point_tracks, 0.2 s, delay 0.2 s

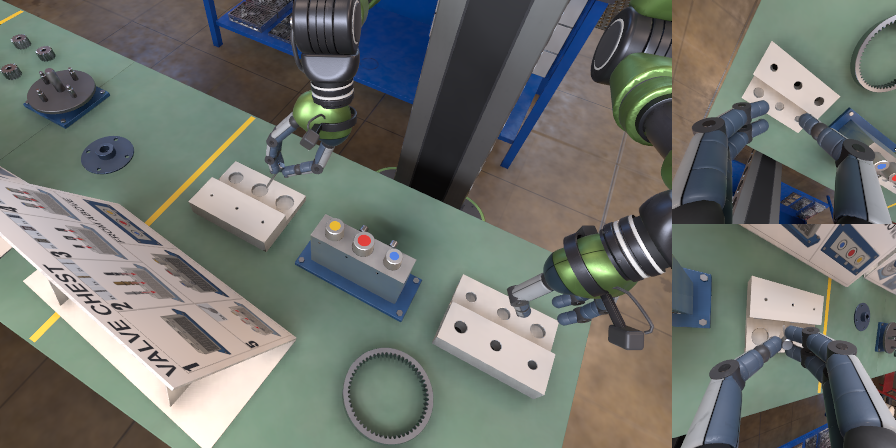R -85 -95 669, -59 54 60, -79 -53 -30, 2, tips 0 -10 145, 12 10 147, -12 8 147. L 267 108 521, -1 54 84, -100 0 -1, 33, tips 0 25 146, 12 -24 147, -12 -24 147. Base. Camera 1490, 4 -53 -84
0: (325.0, 113.6, 0.596)
1: (288.6, 168.7, 0.672)
2: (277.5, 161.0, 0.666)
3: (0.000, -0.010, 0.145)
4: (0.012, 0.010, 0.147)
5: (-0.012, 0.008, 0.147)
10: (595.0, 265.0, 0.420)
11: (523.6, 307.7, 0.521)
12: (564.5, 307.5, 0.522)
13: (0.000, 0.025, 0.146)
14: (0.012, -0.024, 0.147)
15: (-0.012, -0.024, 0.147)
base: (0.000, 0.000, 0.000)

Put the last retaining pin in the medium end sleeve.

0: (396.1, 120.8, 0.670)
1: (342.3, 170.6, 0.696)
2: (336.3, 163.7, 0.681)
3: (0.000, -0.006, 0.144)
4: (0.012, 0.006, 0.145)
5: (-0.012, 0.004, 0.146)
10: (594.5, 264.8, 0.420)
11: (523.2, 307.6, 0.521)
12: (564.2, 307.4, 0.522)
13: (0.000, 0.026, 0.146)
14: (0.012, -0.025, 0.147)
